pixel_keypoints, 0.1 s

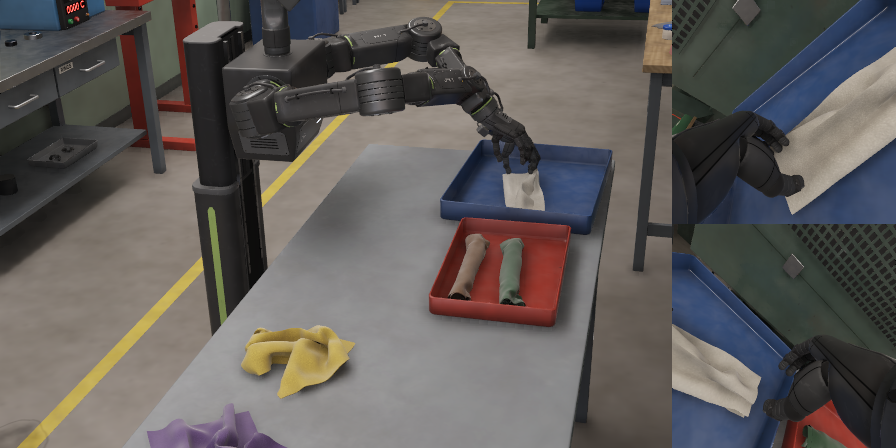R 402 -152 2139, 12 91 40, 94 3 -33, 42, tips 13 12 104, 18 66 105, 3 66 105, -11 67 103, -23 69 92. L 462 -137 2352, 9 90 42, -99 2 16, 40, tips 12 -13 104, 18 -66 105, 3 -66 105, -11 -66 102, -23 -67 92. Base. Camera 1757, -5 -90 -43

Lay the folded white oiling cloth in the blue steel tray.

R671325500658399501688400500t500500500i500500500m500500500r500500500l500500500 L681358503669426503694425503t500500500i500500500m500500500l500500500 B500500500
